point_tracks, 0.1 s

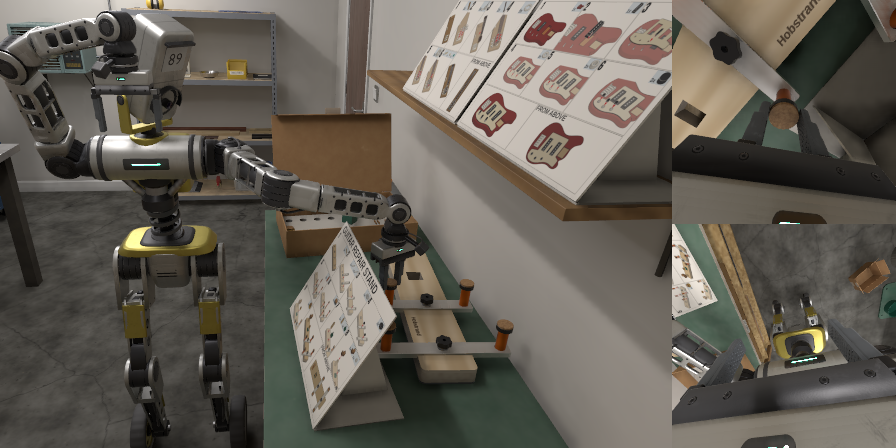R -464 -222 1078, -3 91 42, -99 3 -13, 110. L 144 153 1257, -3 91 42, -84 21 -51, 37. Base. Camera 783, 4 -91 -42
0: (121.9, 70.0, 1.028)
1: (160.0, 125.2, 1.087)
2: (99.8, 125.1, 1.070)
10: (393.2, 240.5, 1.206)
11: (381.0, 283.9, 1.242)
12: (397.7, 278.2, 1.271)
base: (0.000, 0.000, 0.000)

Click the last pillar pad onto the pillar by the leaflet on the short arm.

0: (123.0, 70.2, 1.027)
1: (161.0, 125.5, 1.086)
2: (100.8, 125.3, 1.069)
10: (393.1, 245.7, 1.212)
11: (386.0, 286.8, 1.258)
12: (391.9, 284.8, 1.268)
